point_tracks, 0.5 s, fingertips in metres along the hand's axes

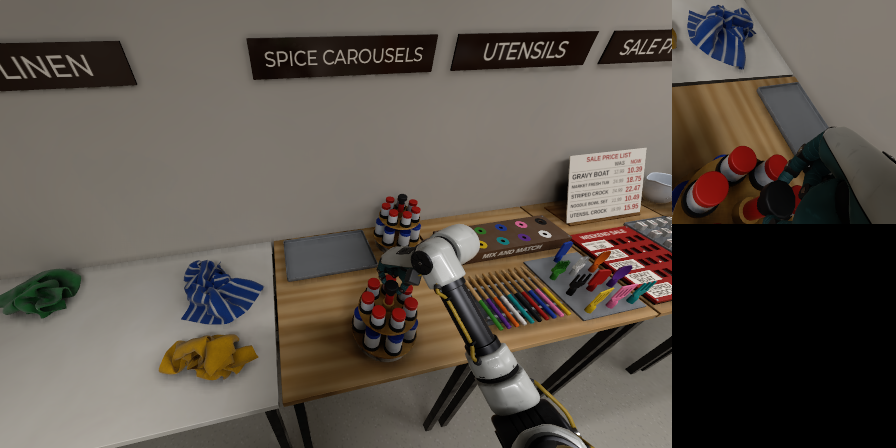R 141 155 693, 0 79 62, -69 -44 57, 17, tips 14 25 124, 15 69 125, 7 43 70, -10 40 62, -21 40 56. Base. Head -16 38. Camera 781, 0 -79 -62
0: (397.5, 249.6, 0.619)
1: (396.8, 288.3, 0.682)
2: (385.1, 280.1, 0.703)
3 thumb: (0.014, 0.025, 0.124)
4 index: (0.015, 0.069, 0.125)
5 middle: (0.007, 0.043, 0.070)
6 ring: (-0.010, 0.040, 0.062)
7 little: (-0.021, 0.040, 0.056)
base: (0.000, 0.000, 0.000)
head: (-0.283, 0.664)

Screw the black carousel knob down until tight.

0: (397.3, 249.6, 0.619)
1: (390.3, 287.4, 0.685)
2: (391.1, 280.7, 0.702)
3 thumb: (0.017, 0.034, 0.122)
4 index: (0.017, 0.058, 0.123)
5 middle: (0.007, 0.043, 0.065)
6 ring: (-0.010, 0.041, 0.058)
7 little: (-0.021, 0.040, 0.053)
base: (0.000, 0.000, -0.001)
head: (-0.286, 0.665)
